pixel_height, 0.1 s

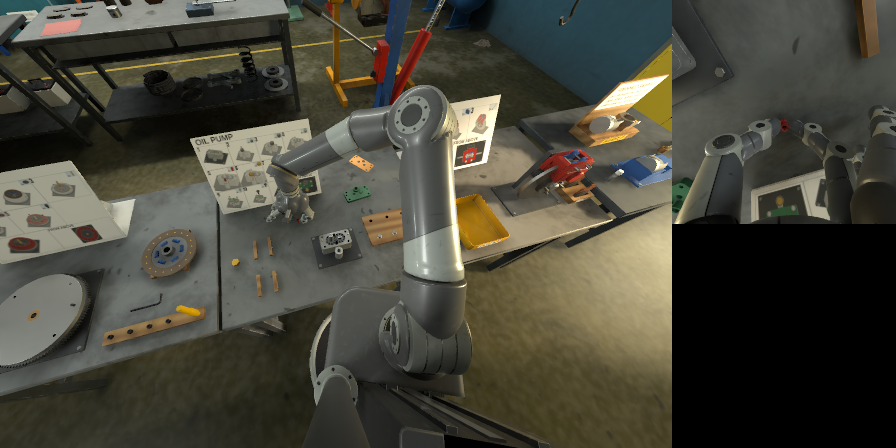R -151 765 465, 0 100 0, -98 0 19, 8, tips 0 -16 176, 30 113 166, 0 15 178, -30 113 166. Base. Head 8 60. Camera 791, 0 87 50, 100 0 0

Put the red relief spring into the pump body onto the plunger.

R297216043500500500492t500502499i500496502m500495498r500496502 E500500
